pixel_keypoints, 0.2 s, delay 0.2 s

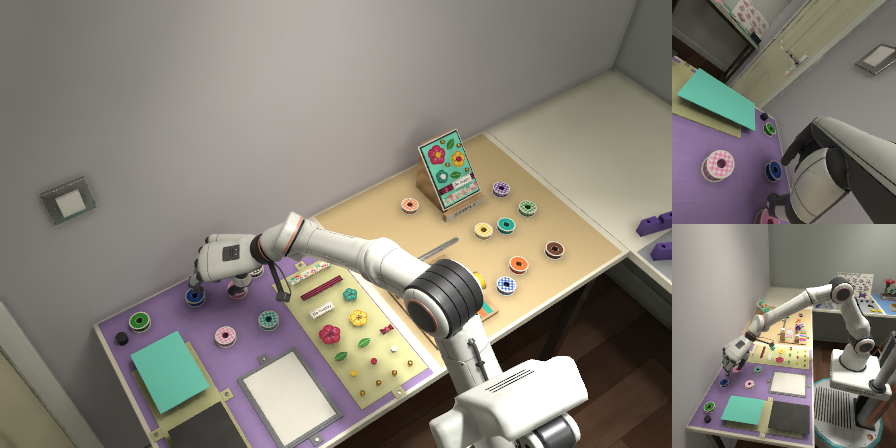R -277 150 1540, -25 45 86, -97 -8 -24, 33, tips 21 29 177, 21 104 178, 9 62 105, -14 57 94, -30 55 85. Base. Camera 2147, 0 -64 -77

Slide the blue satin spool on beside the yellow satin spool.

R357579504373588511347594512t500500500i500500500m500500500r500500500l500500500 B500500500
